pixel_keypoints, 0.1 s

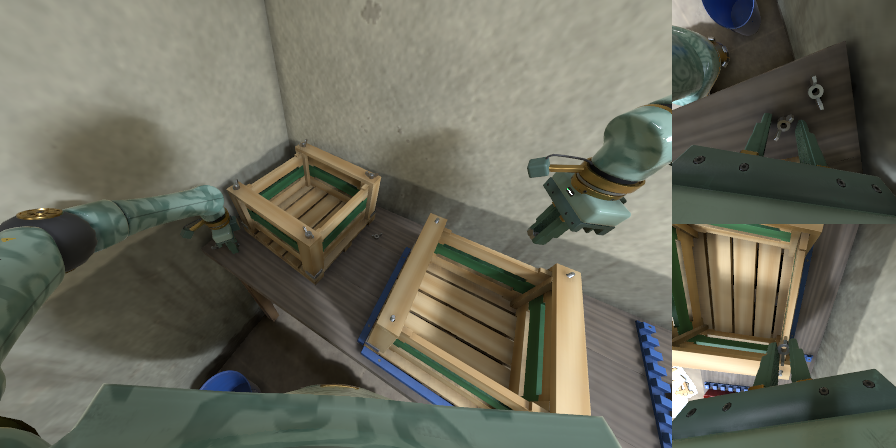R 398 19 439, -1 63 77, 18 -76 62, 15. L -340 70 746, 0 64 77, -41 -70 58, 34. Base. Camera 1433, 0 -64 -77

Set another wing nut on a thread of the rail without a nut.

R755444500703519511698507490 L383495501397527488398533514 B500500500
